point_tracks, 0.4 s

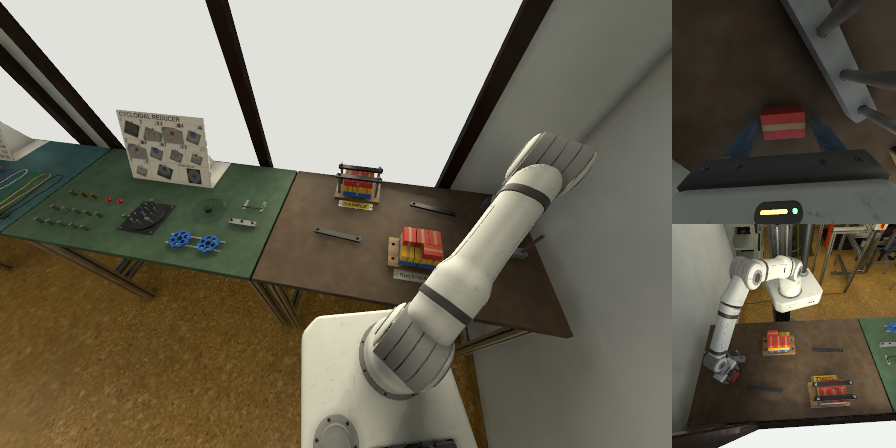R 584 2 891, 0 61 79, -66 59 -46, 76. Base. Camera 741, 0 -61 -79
0: (499.2, 203.0, 0.796)
1: (486.1, 216.5, 0.913)
2: (477.3, 231.0, 0.869)
base: (0.000, 0.000, 0.000)

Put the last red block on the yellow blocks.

0: (498.1, 204.2, 0.801)
1: (484.9, 218.1, 0.916)
2: (476.8, 231.3, 0.876)
